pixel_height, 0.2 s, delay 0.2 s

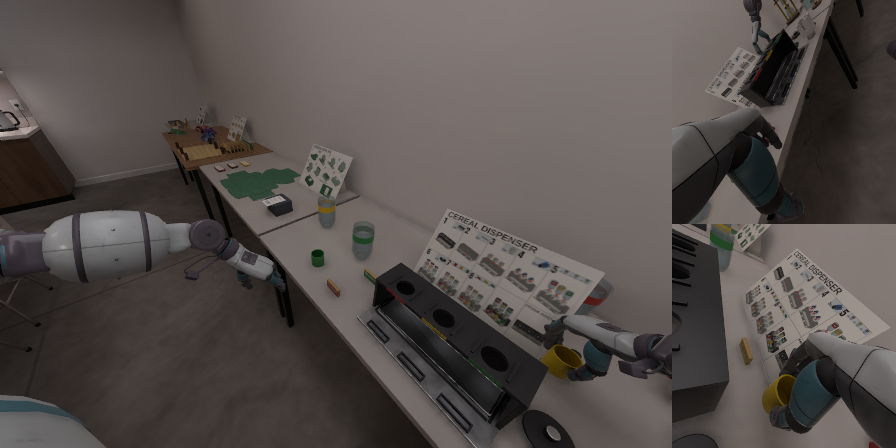R 552 572 271, 0 100 -1, 8 1 100, 48, tips 22 22 153, 30 90 155, 6 91 155. L -229 574 490, 2 97 22, -100 0 9, 59, tips 21 -3 153, 21 -112 154, 9 -54 93. Base. Camera 683, 0 56 83, 100 0 0

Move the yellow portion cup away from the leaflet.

R604360124499534501485t501515498i500490498m500494499 L265285110500500500499t500500500i500500500m500500500 B500500500
